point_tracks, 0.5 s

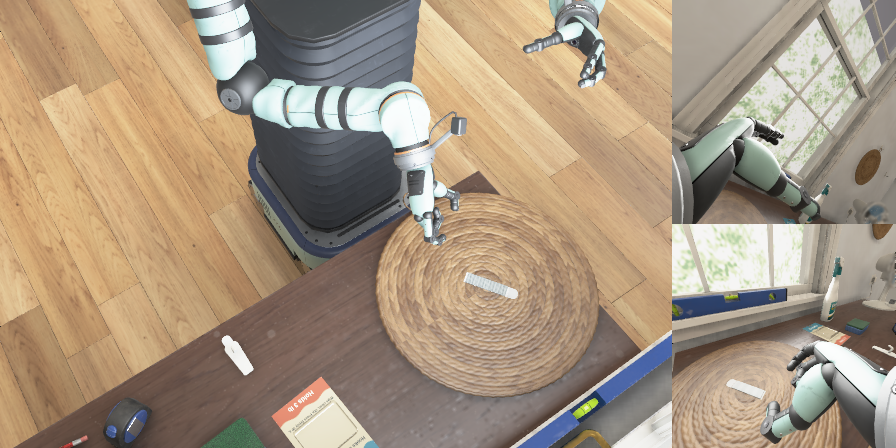R 187 2 1113, 65 55 52, -40 83 -39, 30, tips 12 10 91, 13 69 91, 5 36 63. L 320 -235 994, -77 52 -37, -64 -54 55, 81, tips 13 10 103, 18 -89 104, 3 -89 105. Camera 1092, -3 -48 -88
0: (406.5, 181.1, 1.051)
1: (455.8, 211.6, 1.123)
2: (445.4, 237.4, 1.104)
3: (0.012, 0.010, 0.091)
4: (0.013, 0.069, 0.091)
5: (0.005, 0.036, 0.063)
10: (607.2, 26.3, 1.039)
11: (528.5, 47.0, 1.022)
12: (585.1, 75.6, 0.967)
13: (0.013, 0.010, 0.103)
14: (0.018, -0.089, 0.104)
15: (0.003, -0.089, 0.105)

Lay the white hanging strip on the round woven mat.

done
